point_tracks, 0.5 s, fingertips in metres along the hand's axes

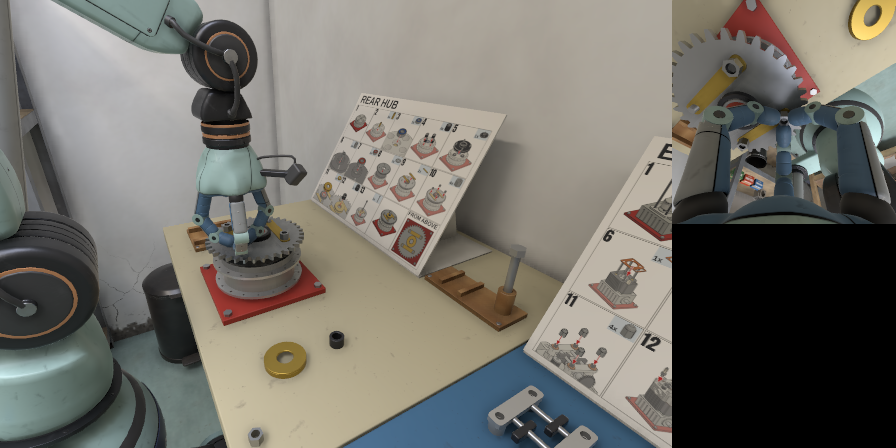R -142 33 520, -2 91 42, -63 31 -71, 10, tips 0 -13 133, 12 7 132, -10 6 132. Base. Camera 345, 1 -91 -42
0: (229.2, 165.4, 0.470)
1: (246.2, 241.9, 0.531)
2: (229.3, 249.2, 0.510)
3 thumb: (0.000, -0.013, 0.133)
4 index: (0.012, 0.007, 0.132)
5 middle: (-0.010, 0.006, 0.132)
base: (0.000, 0.000, 0.000)

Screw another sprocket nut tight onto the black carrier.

0: (229.5, 165.1, 0.470)
1: (236.7, 239.4, 0.537)
2: (239.2, 251.3, 0.504)
3 thumb: (0.000, -0.018, 0.133)
4 index: (0.016, 0.009, 0.132)
5 middle: (-0.015, 0.008, 0.132)
